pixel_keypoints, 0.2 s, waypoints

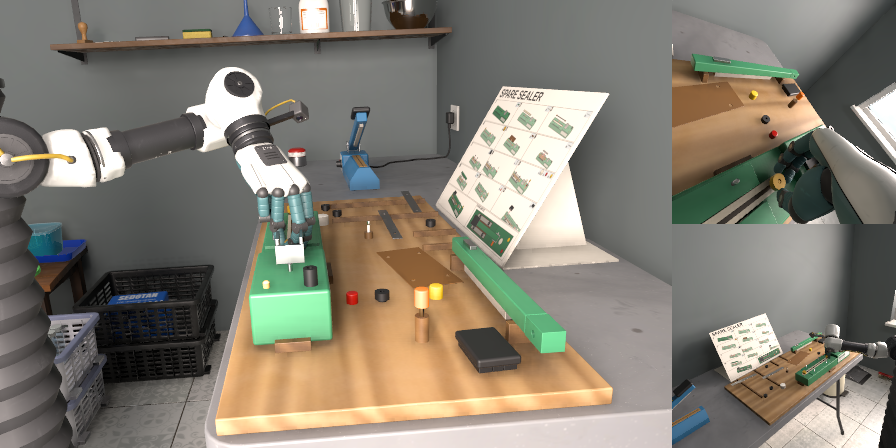R -65 22 779, 5 96 27, 60 19 -78, 10, tips 6 34 123, 23 62 125, 6 57 124, -10 42 56, -22 42 51. Base. Camera 315, -5 -96 -27

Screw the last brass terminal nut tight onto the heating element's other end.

R448394503448514513461526492t508491501i500507500m500511501r500499502l500500501 B500500500
